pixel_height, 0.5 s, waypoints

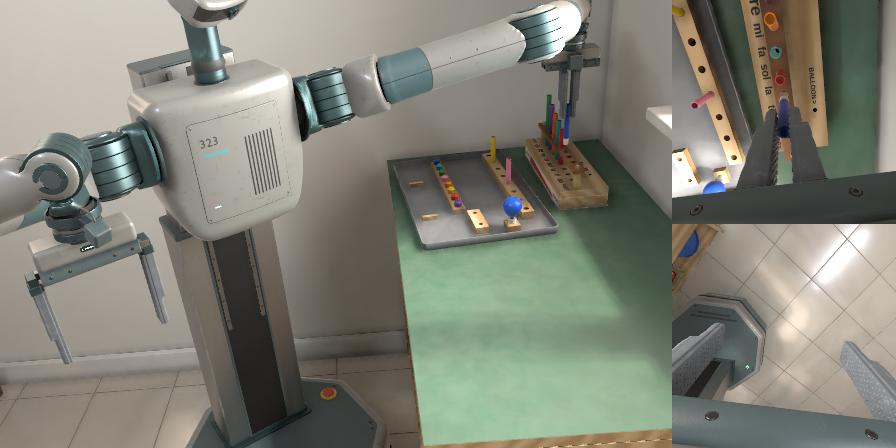R -381 545 751, 0 100 0, -85 0 -53, 128. L 523 620 1614, 0 100 0, 100 0 -1, 12. Base. Camera 833, -6 48 88, 99 12 0

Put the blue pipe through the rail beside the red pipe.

R114331288500500500500 L565125175500500500488 B500500500
